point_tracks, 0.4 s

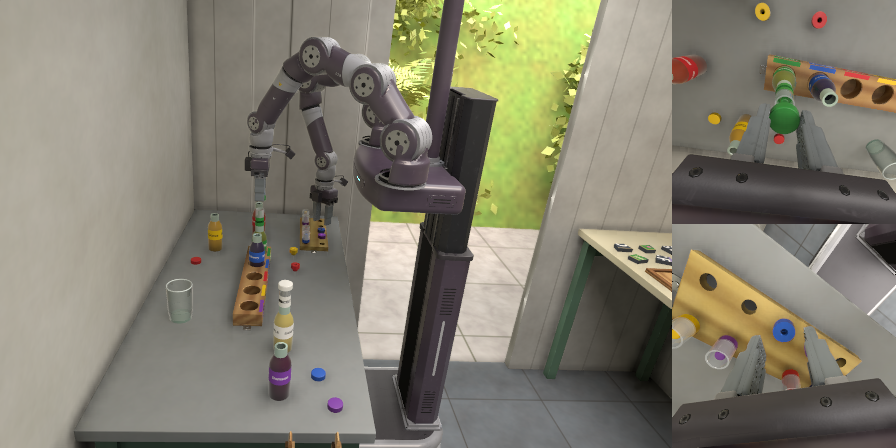R -50 -17 1774, -7 92 38, 75 30 -59, 44. L -232 -89 1485, -8 92 39, 6 39 -92, 32. Base. Camera 744, 8 -92 -39
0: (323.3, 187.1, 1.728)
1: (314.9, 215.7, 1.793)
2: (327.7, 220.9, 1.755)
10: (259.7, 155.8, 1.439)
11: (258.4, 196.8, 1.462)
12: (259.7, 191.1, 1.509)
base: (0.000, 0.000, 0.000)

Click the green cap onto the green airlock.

0: (323.2, 187.1, 1.728)
1: (314.9, 215.8, 1.793)
2: (327.7, 220.9, 1.755)
10: (259.4, 165.7, 1.449)
11: (258.2, 205.8, 1.477)
12: (259.3, 200.9, 1.515)
